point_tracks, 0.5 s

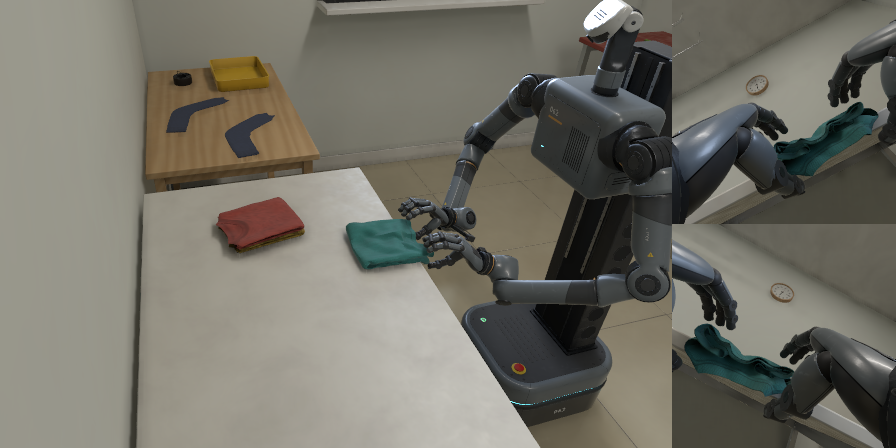R 219 7 1529, -85 47 -25, -24 -75 -62, 72, tips 16 2 123, 28 91 125, 6 92 125, -17 92 121. L 260 81 1431, -97 21 10, 23 75 62, 73, tips 17 -2 124, 28 -91 125, 6 -92 125, -17 -91 121. Base. Camera 1671, 2 -81 -58
0: (442.5, 206.3, 1.559)
1: (412.1, 236.8, 1.558)
2: (407.4, 213.3, 1.501)
3: (0.016, 0.002, 0.123)
4: (0.028, 0.091, 0.125)
5: (0.006, 0.092, 0.125)
6: (-0.017, 0.092, 0.121)
10: (473.5, 243.4, 1.419)
11: (431.8, 264.4, 1.460)
12: (427.8, 240.3, 1.402)
13: (0.017, -0.002, 0.124)
14: (0.028, -0.091, 0.125)
15: (0.006, -0.092, 0.125)
16: (-0.017, -0.091, 0.121)
base: (0.000, 0.000, 0.000)

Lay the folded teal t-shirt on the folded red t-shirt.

0: (440.6, 207.0, 1.558)
1: (410.3, 237.6, 1.557)
2: (405.5, 214.0, 1.500)
3: (0.017, 0.003, 0.123)
5: (0.006, 0.092, 0.124)
10: (471.2, 244.2, 1.418)
11: (429.6, 265.4, 1.460)
12: (425.4, 241.3, 1.402)
